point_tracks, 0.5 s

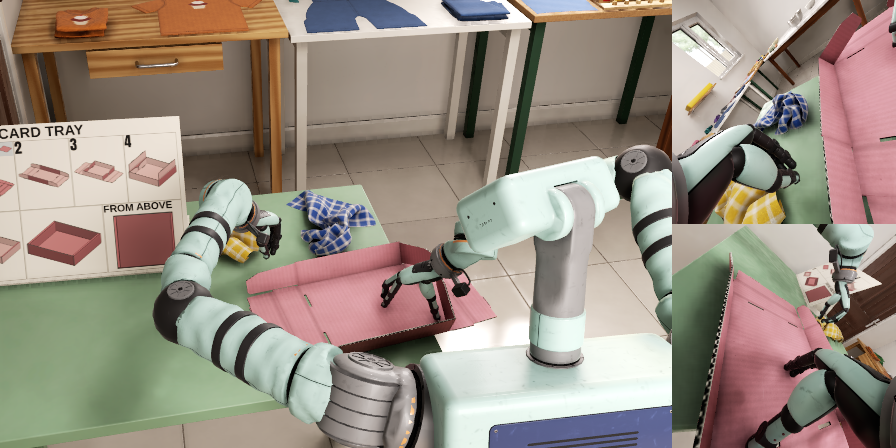R 139 157 1459, -3 82 57, -93 -23 28, 81, tips 13 -10 103, 18 89 104, 3 90 105. L -132 54 1530, 0 79 61, -51 52 -68, 1, tips 13 -33 105, 18 -47 105, 3 -47 105. Base. Camera 972, 3 -82 -57
0: (415.5, 255.9, 1.390)
1: (436.0, 314.4, 1.444)
2: (384.2, 300.3, 1.473)
3: (0.013, -0.010, 0.103)
4: (0.018, 0.089, 0.104)
5: (0.003, 0.090, 0.105)
10: (264.3, 200.6, 1.457)
11: (264.4, 253.5, 1.523)
12: (270.7, 247.5, 1.537)
13: (0.013, -0.033, 0.105)
14: (0.018, -0.047, 0.105)
15: (0.003, -0.047, 0.105)
base: (0.000, 0.000, 0.000)

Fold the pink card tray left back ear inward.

0: (414.8, 257.4, 1.392)
1: (435.6, 315.8, 1.446)
2: (383.9, 301.9, 1.475)
3: (0.013, -0.011, 0.103)
5: (0.003, 0.089, 0.105)
10: (265.8, 208.9, 1.450)
11: (266.0, 261.3, 1.517)
12: (272.3, 255.2, 1.531)
